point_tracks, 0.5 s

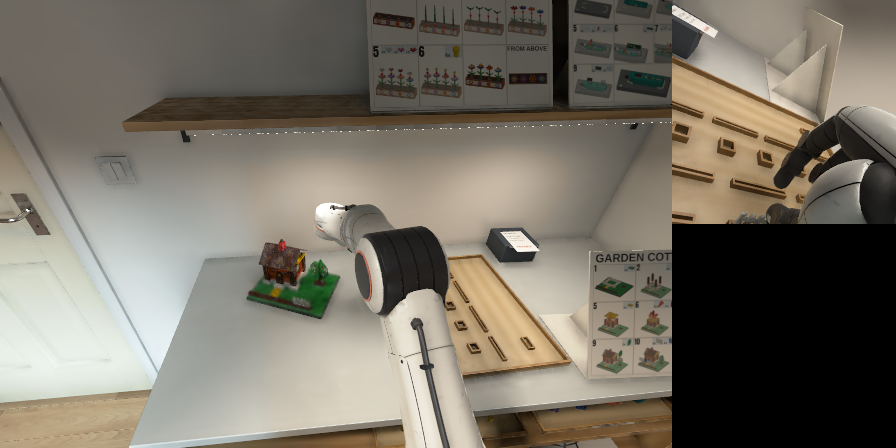R 188 180 889, 27 82 51, 93 -8 -37, 0, tips 23 66 173, 30 108 178, 8 51 103, -13 47 96, -28 49 86. Base. Camera 705, 0 -84 -54
0: (393.2, 253.6, 0.828)
1: (397.2, 285.7, 0.892)
2: (404.2, 285.6, 0.885)
3: (0.023, 0.066, 0.173)
4: (0.030, 0.108, 0.178)
5: (0.008, 0.051, 0.103)
6: (-0.013, 0.047, 0.096)
7: (-0.028, 0.049, 0.086)
base: (0.000, 0.000, 0.000)

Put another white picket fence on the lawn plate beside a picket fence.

0: (392.3, 259.1, 0.840)
1: (396.4, 290.4, 0.905)
2: (403.3, 290.3, 0.897)
5: (0.008, 0.051, 0.102)
6: (-0.013, 0.047, 0.095)
7: (-0.027, 0.049, 0.086)
